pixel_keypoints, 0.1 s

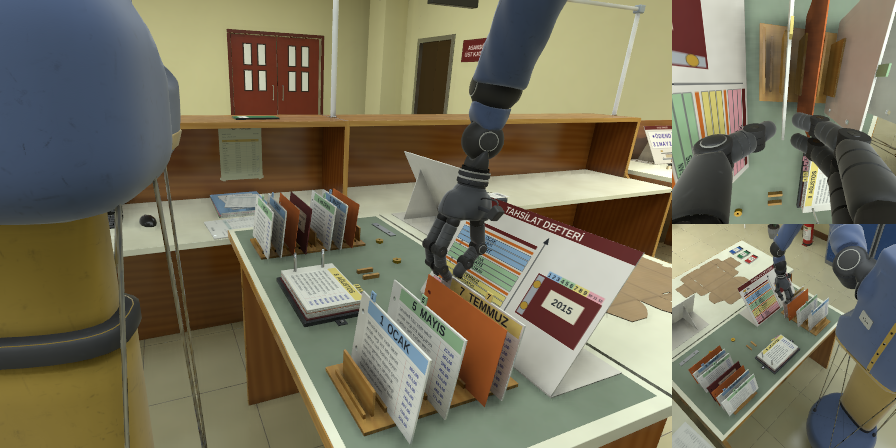R 237 92 858, -15 95 27, -91 -2 -41, 19, tips 0 -22 177, 15 20 178, -15 20 178. Base. Camera 1333, 3 -94 -33

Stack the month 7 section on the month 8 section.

R627485499619566498608567503t500505500i500496500m500494500 B500500500
